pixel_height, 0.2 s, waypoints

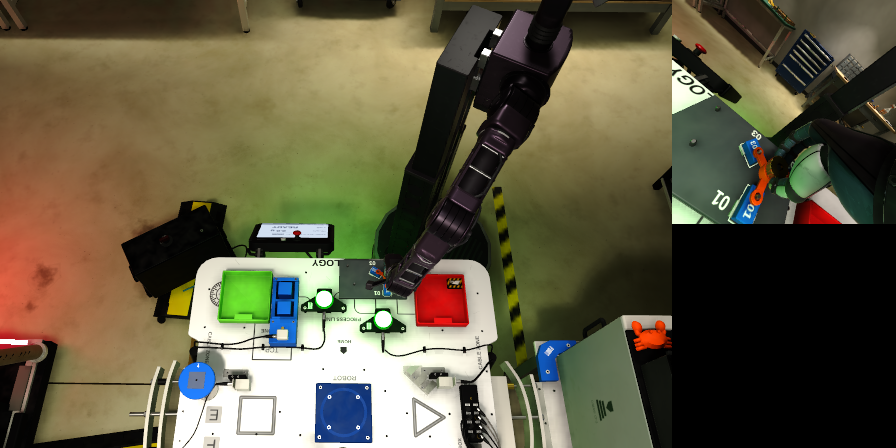R 162 1461 585, -1 100 0, 3 0 100, 21, tips 10 21 104, 20 56 105, 5 54 105, -8 34 49, -17 33 44. Base. Camera 1523, 0 89 46, 100 0 0

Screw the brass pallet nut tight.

R387272063499559499485t505514497i499495499m500495498r499501499l500501499 B500500500
